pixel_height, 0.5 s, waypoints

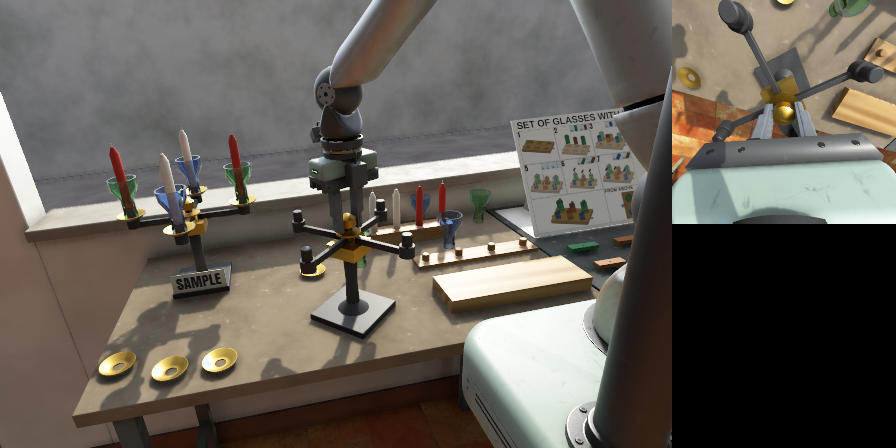R -2 298 691, 0 100 0, 83 0 56, 29. Base. Camera 488, -3 40 92, 100 7 0

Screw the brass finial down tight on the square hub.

R347221191500624500493 B500500500
